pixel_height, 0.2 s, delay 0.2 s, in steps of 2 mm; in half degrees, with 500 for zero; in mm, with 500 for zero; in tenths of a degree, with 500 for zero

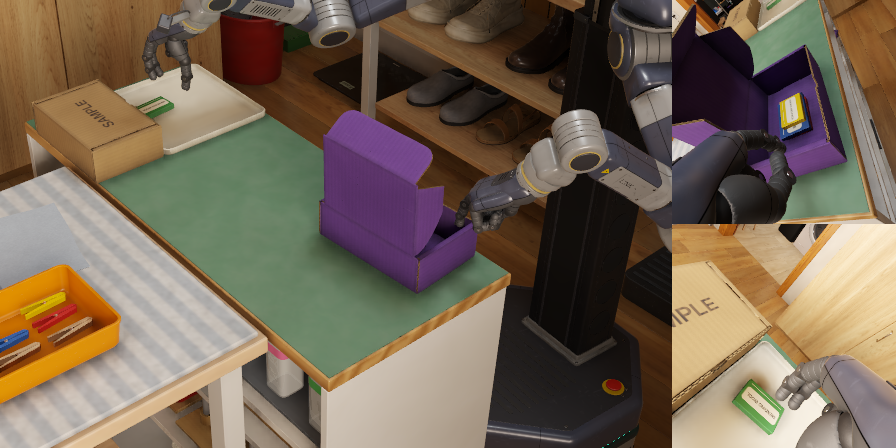R -295 1019 1835, 1 100 0, -80 1 59, 59, tips 15 10 124, 24 84 125, 6 83 125, -10 40 66, -21 39 59. L 257 1015 1346, 3 100 -2, 89 -3 -46, 0, tips 33 -78 94, 29 -110 121, 5 -41 63, -10 -38 59, -22 -37 55. Base. Camera 1954, 1 59 80, 100 -1 0

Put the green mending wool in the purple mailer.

R149073463501516501501t500500500i500500500m500500500r500500500l500500499 L494236470500500500500t500500500i500500500m500500500r500500500l500500500 B500500500
